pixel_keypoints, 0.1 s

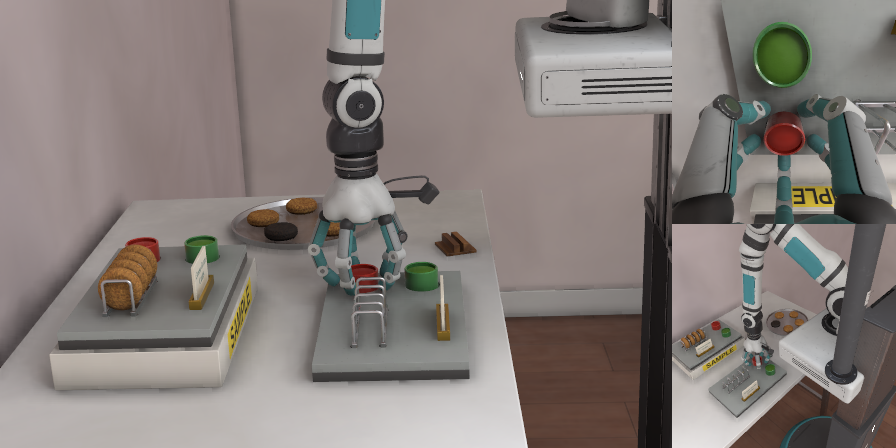R 37 72 1581, 6 95 32, -85 21 -49, 62, tips 0 -39 147, 37 -12 147, 23 32 147, -23 32 147, -37 -12 146. Base. Camera 617, -6 -95 -32

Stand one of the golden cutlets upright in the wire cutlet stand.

R520438498552549499496572496t500493500i507498500m504506500r496505500l494498501 B500500500
